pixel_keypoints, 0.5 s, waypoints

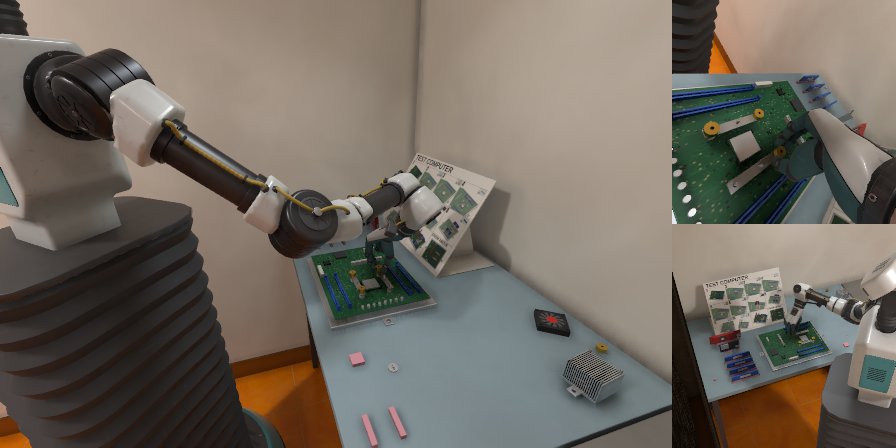R 118 114 844, 3 90 43, -73 -27 62, 14, tips 15 31 124, 23 60 126, 6 61 126, -10 40 66, -21 39 59. Base. Camera 510, -6 -91 -41

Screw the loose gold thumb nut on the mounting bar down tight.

R542503498543564501541558497t501515496i499491497m500491497r500500497l500500498 B500500500
